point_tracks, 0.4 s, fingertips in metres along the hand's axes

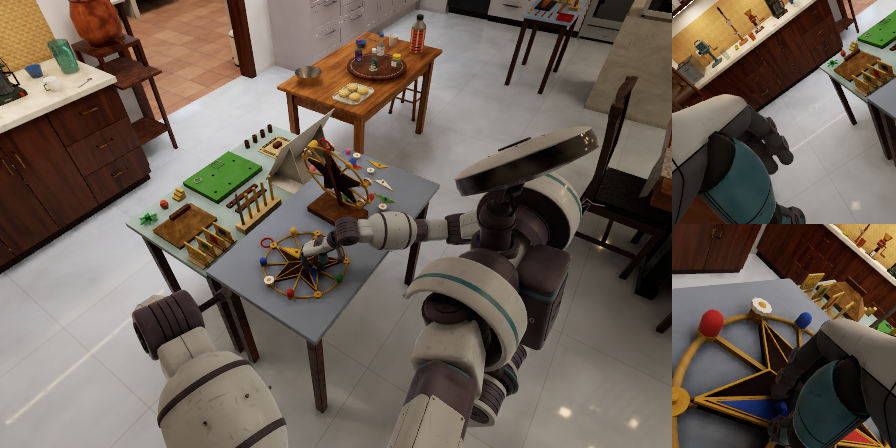R -85 171 1585, -4 68 73, -98 -18 12, 19, tips 21 38 153, 34 78 155, 9 77 154. L -332 238 826, -1 69 73, 79 46 -42, 50, tips 21 -23 153, 34 -93 155, 9 -93 155. Base. Camera 2085, -2 -70 -71
0: (313.3, 247.0, 1.497)
1: (318.2, 267.3, 1.582)
2: (308.7, 265.4, 1.587)
3 thumb: (0.021, 0.038, 0.153)
4 index: (0.034, 0.078, 0.155)
5 middle: (0.009, 0.077, 0.154)
10: (155.5, 307.5, 0.739)
11: (184.4, 348.5, 0.812)
12: (163.3, 328.9, 0.841)
13 thumb: (0.021, -0.023, 0.153)
14 index: (0.034, -0.093, 0.155)
15 middle: (0.009, -0.093, 0.155)
base: (0.000, 0.000, 0.000)

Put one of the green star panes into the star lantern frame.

0: (316.7, 240.4, 1.479)
1: (322.3, 261.5, 1.563)
2: (311.4, 259.3, 1.569)
3 thumb: (0.021, 0.036, 0.154)
4 index: (0.033, 0.080, 0.155)
5 middle: (0.009, 0.081, 0.155)
10: (155.5, 307.5, 0.739)
11: (184.5, 348.6, 0.812)
12: (163.3, 328.9, 0.841)
13 thumb: (0.021, -0.022, 0.153)
